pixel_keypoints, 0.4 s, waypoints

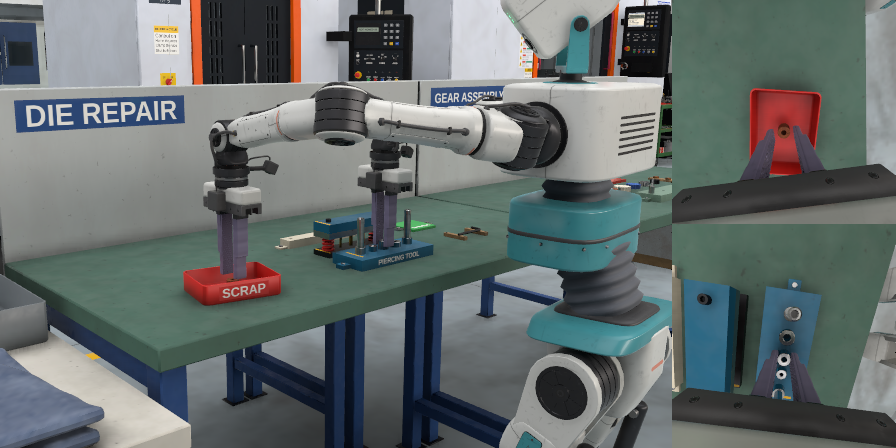R 108 36 1761, -1 98 20, 66 16 -73, 23. L -199 89 1500, -1 98 21, 67 16 -73, 34. Base. Camera 448, 1 -98 -21

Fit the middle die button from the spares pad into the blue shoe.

R547456502542531499551535505 L399426503414524493386511512 B500500500
